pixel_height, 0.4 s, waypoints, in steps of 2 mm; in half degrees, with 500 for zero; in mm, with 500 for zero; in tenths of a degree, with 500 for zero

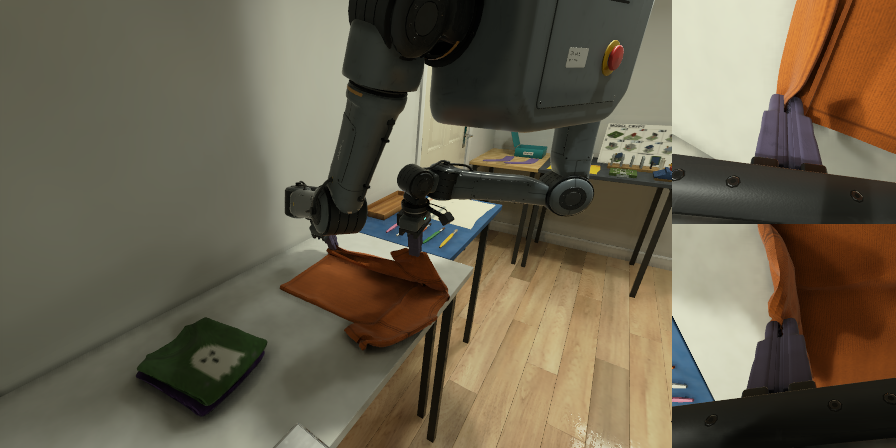R 207 427 797, 10 98 14, -57 17 -80, 3. L -23 504 992, 24 91 33, -53 41 -74, 4. Base. Camera 1393, -1 40 92, 100 3 0

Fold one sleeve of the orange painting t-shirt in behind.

R409260473503500497497 L331246442502500498502 B500500500
